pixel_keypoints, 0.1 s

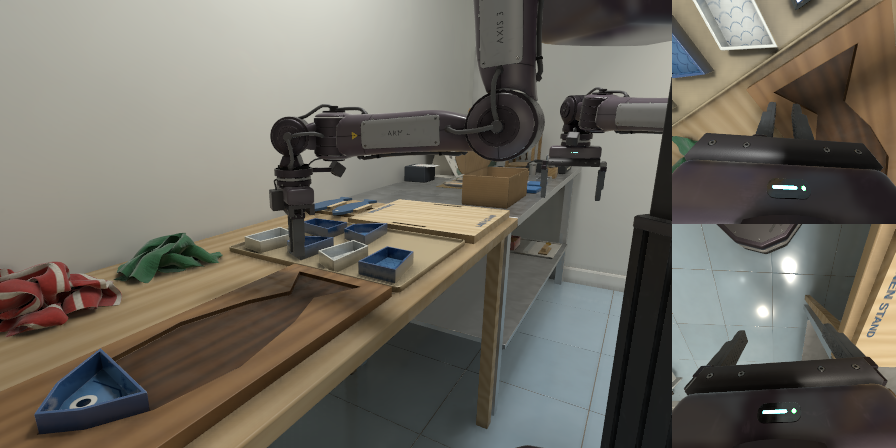R 596 -76 1065, 3 97 25, -88 -10 47, 110. L -74 45 797, 2 97 25, 31 23 -92, 22. Base. Camera 314, -3 -97 -25

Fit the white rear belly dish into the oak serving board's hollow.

R736383500761457500703452500 L474433566481525567472518560 B500500500
